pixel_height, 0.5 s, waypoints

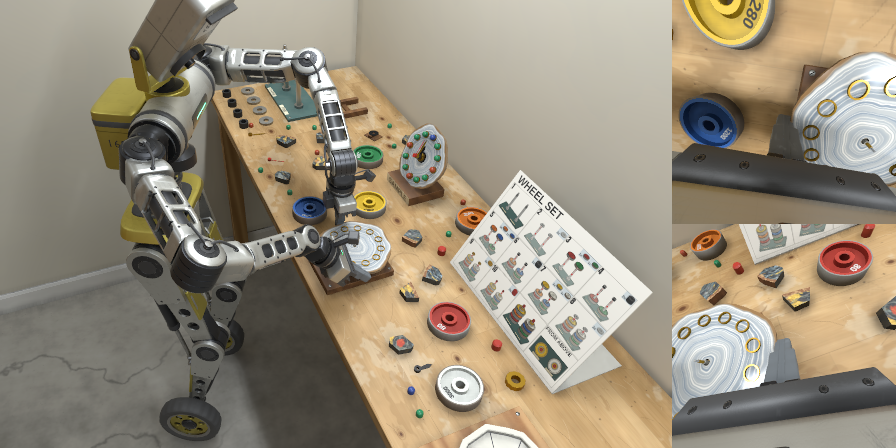R 91 1033 972, 70 70 16, 23 -1 -97, 0. L 31 1035 1167, -1 100 8, 30 8 -95, 0. Base. Camera 1088, 1 66 75, 100 -2 0

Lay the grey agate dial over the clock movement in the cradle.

R360272043504493501501 L340228043495502498500 B500500500
